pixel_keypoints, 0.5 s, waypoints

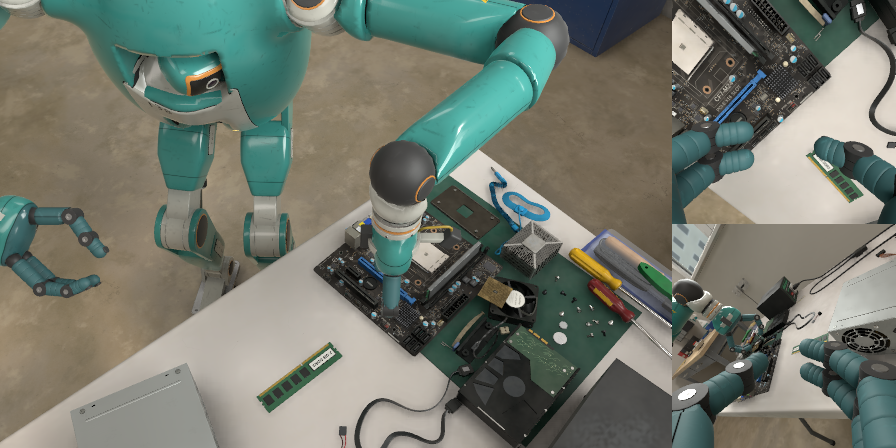R -310 51 776, 92 39 -4, -38 92 13, 26, tips 0 -22 145, 12 21 146, -12 21 147. L 72 89 864, 0 62 78, -5 78 -62, 45, tips 0 32 133, 12 -30 131, -12 -30 131. Camera 835, 0 -61 -79

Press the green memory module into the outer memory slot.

R176502490267536488258584506t500500500i500500500m500500500 L526546478527648483518595478t500499498i500503499m500503499
